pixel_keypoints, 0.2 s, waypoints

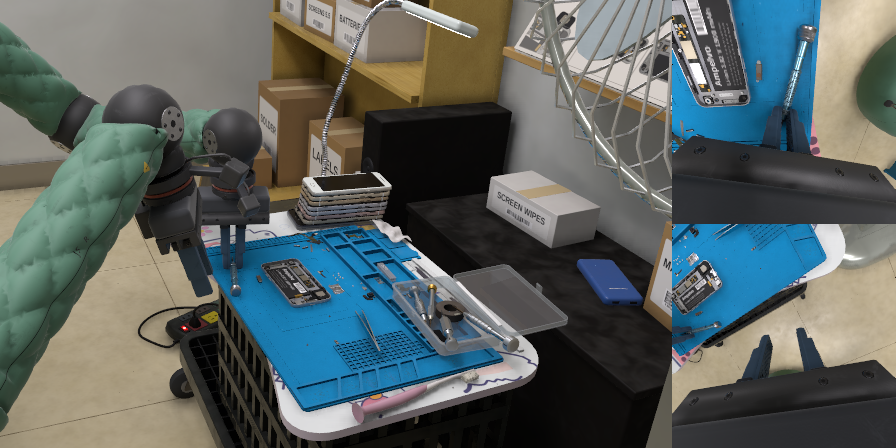R -165 65 966, 23 84 50, 13 48 -87, 34. L -166 58 1258, -6 90 43, -98 2 -18, 9. Base. Camera 618, 6 -90 -43

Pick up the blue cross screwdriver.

R334453500367559500366594500 L397449500391551500403551499 B500500500
